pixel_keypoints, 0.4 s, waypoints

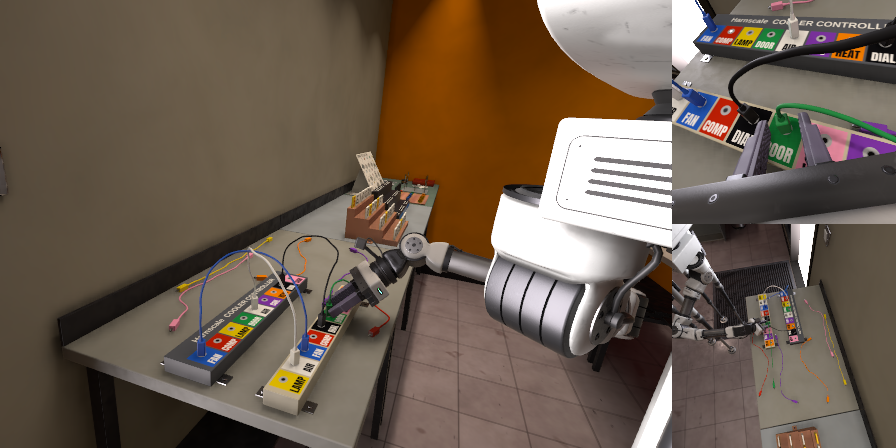R -6 185 796, -82 57 1, -19 -28 94, 32. Base. Camera 449, 8 -96 -27

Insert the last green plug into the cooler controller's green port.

R592519506557583546548557540 B500500500
